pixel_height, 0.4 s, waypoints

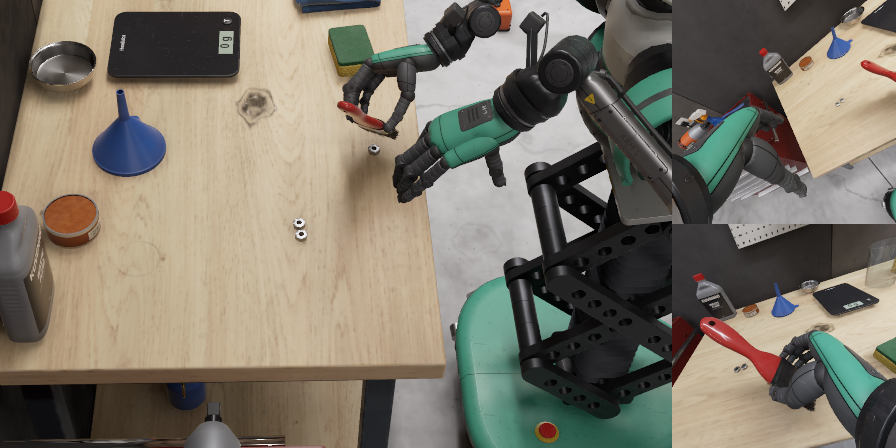R 84 1173 1224, -32 63 -71, -91 0 42, 45, tips 15 17 124, 21 77 125, 4 77 125, -13 77 122, -28 73 109. L 166 987 927, 0 100 0, 100 0 4, 96, tips 15 12 123, 21 -106 124, 4 -106 125, -13 -107 122, -28 -104 102. Camera 1271, 2 76 65, 100 -3 0

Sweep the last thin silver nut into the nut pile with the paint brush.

R372116086511519498486t502532491i499482496m500490498r500496499l500500500 L450178284
